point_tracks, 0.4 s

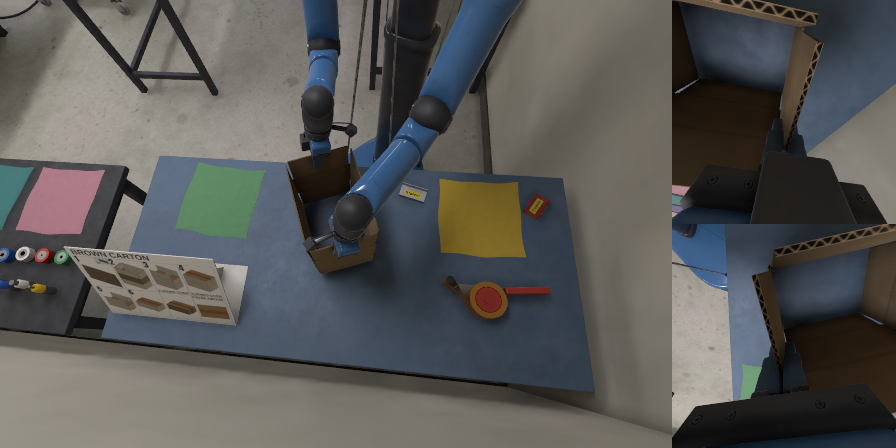R -53 -179 951, -5 45 89, 25 87 -42, 7. L 5 66 858, -14 39 91, 25 90 -35, 7. Base. Camera 1067, -6 -34 -94
0: (316.8, 132.8, 0.844)
1: (315.7, 157.7, 0.957)
2: (317.8, 165.1, 0.946)
10: (344.2, 231.1, 0.749)
11: (338.1, 252.8, 0.854)
12: (335.4, 243.2, 0.863)
base: (0.000, 0.000, 0.000)

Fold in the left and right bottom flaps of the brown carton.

0: (317.0, 132.7, 0.845)
1: (315.3, 156.1, 0.960)
2: (318.4, 166.7, 0.944)
10: (343.2, 231.6, 0.749)
11: (337.1, 252.9, 0.854)
12: (334.7, 244.1, 0.863)
